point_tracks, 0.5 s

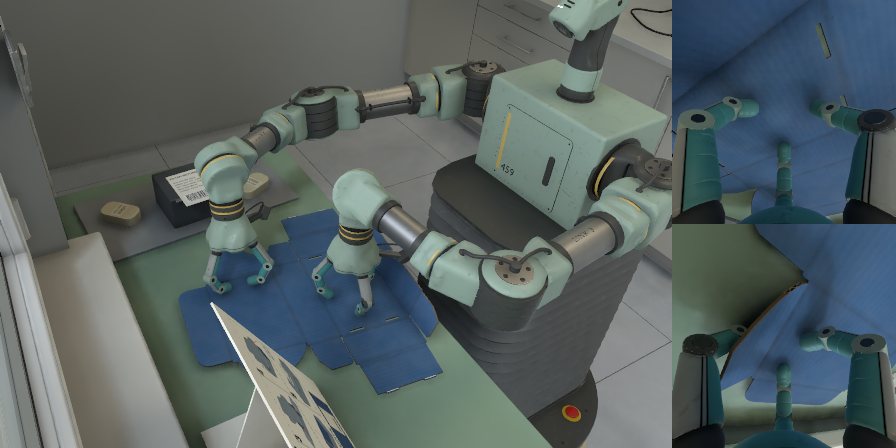R -186 114 1170, 5 88 46, 39 41 -83, 38, tips 0 -28 133, 23 13 132, -23 13 132. L 28 135 1147, -4 78 63, 39 59 -71, 63, tips 0 40 142, 35 -20 142, -34 -19 142. Base. Camera 839, 4 -78 -63
0: (229.3, 227.4, 1.114)
1: (233.4, 275.5, 1.194)
2: (241.2, 290.7, 1.146)
3: (0.000, -0.028, 0.133)
4: (0.023, 0.013, 0.132)
5: (-0.023, 0.013, 0.132)
10: (353.6, 246.8, 1.071)
11: (359.1, 310.8, 1.117)
12: (341.1, 280.6, 1.176)
13: (0.000, 0.040, 0.142)
14: (0.035, -0.020, 0.142)
15: (-0.034, -0.019, 0.142)
base: (0.000, 0.000, 0.000)

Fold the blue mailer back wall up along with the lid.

0: (229.7, 203.7, 1.143)
1: (239.5, 266.5, 1.173)
2: (252.7, 265.5, 1.126)
3: (0.000, -0.025, 0.132)
5: (-0.022, 0.013, 0.132)
10: (353.5, 252.5, 1.079)
11: (359.2, 315.8, 1.125)
12: (341.0, 285.2, 1.185)
13: (0.000, 0.039, 0.142)
14: (0.034, -0.021, 0.144)
15: (-0.036, -0.021, 0.143)
